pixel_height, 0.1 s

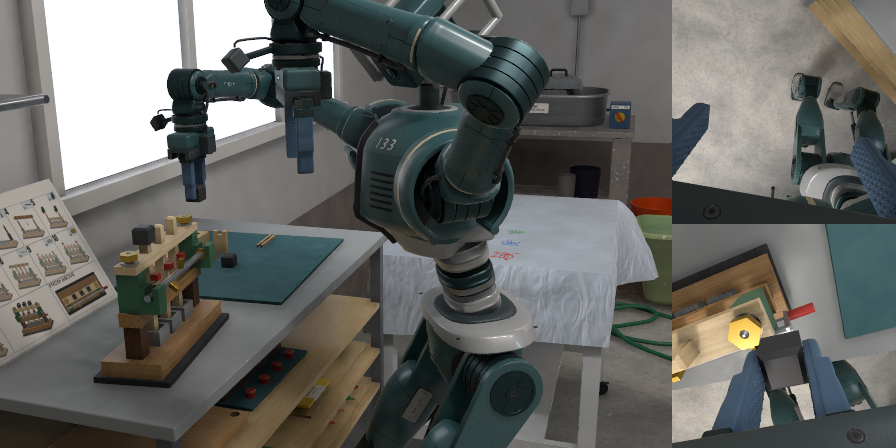R -286 344 1545, 1 100 1, 32 -1 95, 30. L -54 193 1073, 0 100 0, -17 0 98, 110. Base. Camera 613, -1 26 97, 100 2 0

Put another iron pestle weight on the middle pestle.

R182187286499495501489 L298156419500500500500 B500500500
